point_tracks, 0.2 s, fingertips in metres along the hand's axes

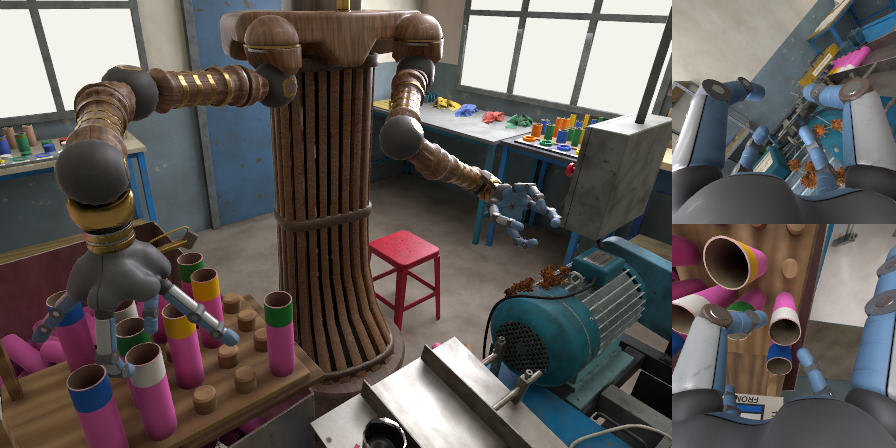R -302 185 682, -1 89 46, -1 46 -89, 69, tips 0 -44 179, 144 0 160, 0 44 179, -146 0 157. L 511 0 1136, 20 45 -87, -98 8 -18, 79, tips 0 50 179, 49 0 179, 0 -49 179, -49 0 179. Base. Camera 1598, 1 -89 -45
0: (121.6, 278.8, 0.627)
1: (149.5, 324.3, 0.722)
2: (126.0, 365.2, 0.642)
3 thumb: (0.000, -0.044, 0.179)
4 index: (0.144, 0.000, 0.160)
5 middle: (0.000, 0.044, 0.179)
6 ring: (-0.146, 0.000, 0.157)
10: (509.4, 203.8, 1.241)
11: (517.3, 224.7, 1.127)
12: (552.2, 221.4, 1.145)
13 thumb: (0.000, 0.050, 0.179)
14 index: (0.049, 0.000, 0.179)
15 middle: (0.000, -0.049, 0.179)
16 ring: (-0.049, 0.000, 0.179)
base: (0.000, 0.000, 0.000)

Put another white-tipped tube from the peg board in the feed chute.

0: (124.8, 287.3, 0.635)
1: (151.0, 333.5, 0.725)
2: (130.2, 370.4, 0.654)
3 thumb: (0.000, -0.040, 0.179)
4 index: (0.146, 0.000, 0.157)
5 middle: (0.000, 0.039, 0.179)
10: (509.4, 203.8, 1.241)
11: (517.3, 224.7, 1.127)
12: (552.1, 221.4, 1.145)
14 index: (0.050, 0.000, 0.179)
